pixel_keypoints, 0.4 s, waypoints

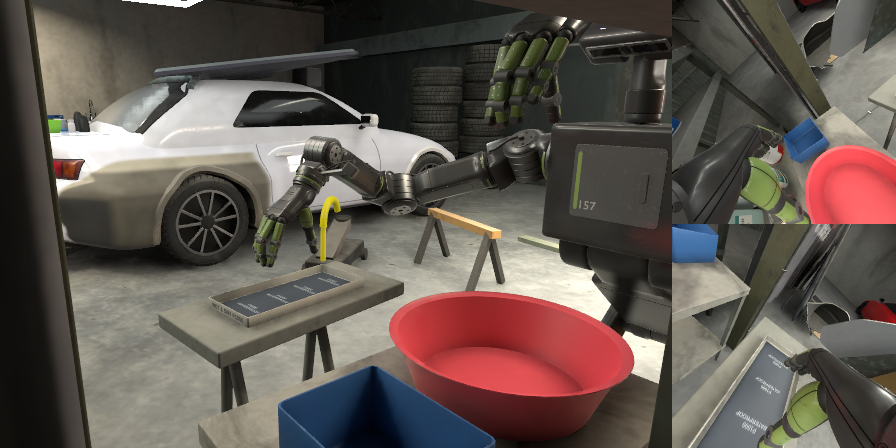R -89 61 1007, 2 97 24, -73 17 -66, 96, tips 15 -12 123, 21 106 124, 4 106 125, -13 107 122, -28 104 102. L 223 -128 582, 0 97 23, 80 -14 58, 96, tips 15 12 123, 21 -106 124, 4 -106 125, -13 -107 122, -28 -104 102. Camera 398, 0 -97 -23

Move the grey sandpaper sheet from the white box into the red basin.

R453497507476573508432594507i500500500r500500500 L697171502714334502658335502
